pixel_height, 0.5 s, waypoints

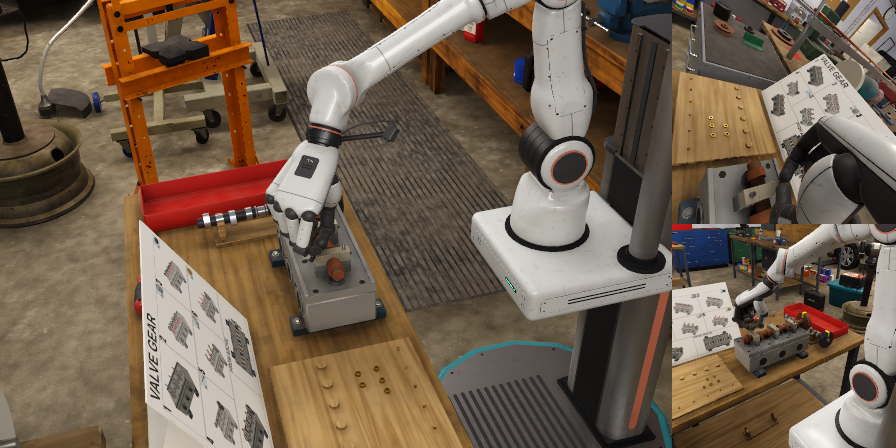R -76 804 1100, -1 100 1, -48 0 -88, 0, tips 24 54 155, 27 78 157, 9 64 89, -14 61 80, -31 59 72. Base. Camera 958, -3 56 83, 100 5 0

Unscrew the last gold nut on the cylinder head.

R316253152500403499500t502512494i501489495m500500500r500500500l501500501 B500500500
